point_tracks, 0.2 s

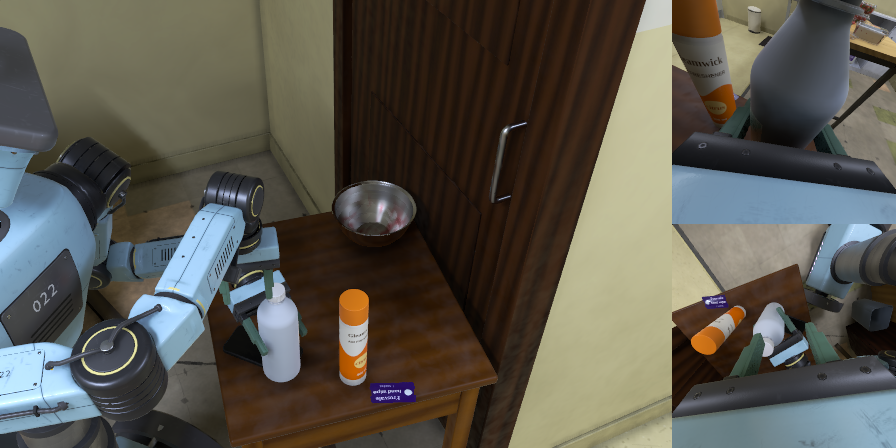R -146 114 1140, 0 74 67, -98 12 -13, 58. L -100 214 1287, 51 79 -34, -84 37 -39, 72. Camera 1818, -1 -74 -67
0: (239.8, 239.6, 1.059)
1: (270.2, 289.0, 1.145)
2: (223.0, 295.2, 1.135)
10: (251.6, 285.0, 1.329)
11: (259.6, 348.6, 1.269)
12: (302.8, 327.1, 1.306)

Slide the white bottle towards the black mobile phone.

0: (239.7, 239.6, 1.059)
1: (270.1, 289.0, 1.145)
2: (222.8, 295.2, 1.135)
10: (243.6, 295.9, 1.309)
11: (246.0, 361.0, 1.249)
12: (289.3, 343.8, 1.277)
